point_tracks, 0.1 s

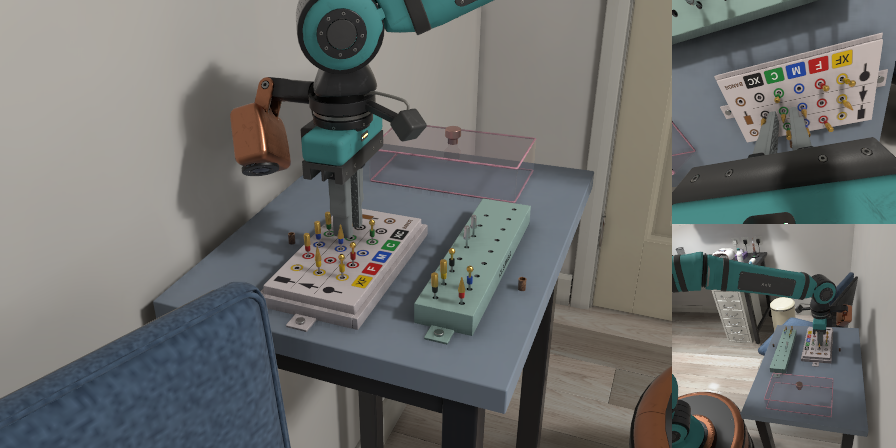R 14 -3 852, 5 88 47, -43 44 -79, 17. Camera 442, -5 -88 -47
0: (342.2, 120.4, 0.795)
1: (353.5, 213.2, 0.866)
2: (340.1, 227.4, 0.837)

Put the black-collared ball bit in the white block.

hold
